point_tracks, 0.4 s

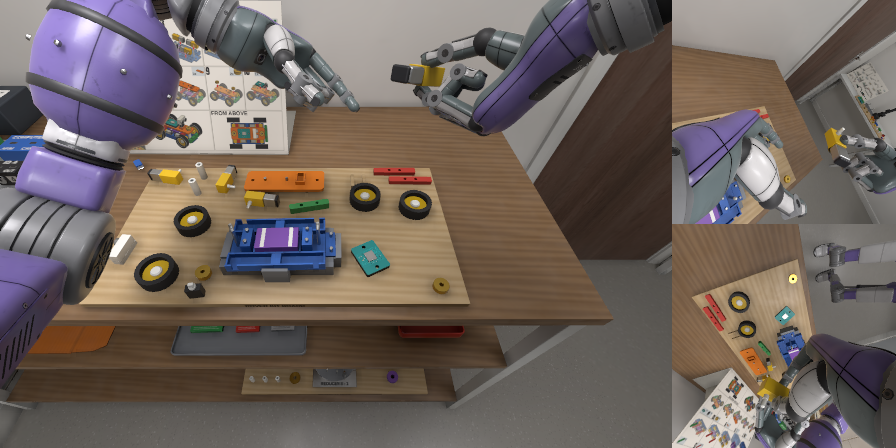R 97 -153 324, -67 -42 61, -13 88 46, 6, tips 15 32 124, 16 59 125, 7 45 63, -10 43 56. L -2 -145 361, 66 73 -15, -46 24 -85, 52, tips 15 -1 124, 15 -92 125, 6 -43 74, -10 -40 66. Base. Head 0 50. Camera 1253, 0 -64 -77
0: (554.6, 96.6, 0.251)
1: (431.2, 63.4, 0.318)
2: (424.6, 90.3, 0.330)
3: (0.015, 0.032, 0.124)
4: (0.016, 0.059, 0.125)
5: (0.007, 0.045, 0.063)
6: (-0.010, 0.043, 0.056)
10: (268.3, 32.3, 0.379)
11: (317.6, 95.1, 0.331)
12: (346.5, 101.2, 0.392)
13: (0.015, -0.001, 0.124)
14: (0.015, -0.092, 0.125)
15: (0.006, -0.043, 0.074)
16: (-0.010, -0.040, 0.066)
base: (0.000, 0.000, 0.000)
head: (0.001, 0.874)

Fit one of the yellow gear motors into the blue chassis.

0: (554.8, 96.7, 0.251)
1: (430.5, 66.6, 0.319)
2: (425.4, 87.6, 0.329)
3: (0.019, 0.058, 0.113)
4: (0.021, 0.033, 0.113)
5: (0.006, 0.045, 0.063)
6: (-0.010, 0.042, 0.056)
10: (286.7, 27.5, 0.392)
11: (333.6, 56.7, 0.315)
12: (371.5, 69.9, 0.369)
13: (0.015, -0.002, 0.124)
14: (0.015, -0.093, 0.125)
15: (0.006, -0.044, 0.073)
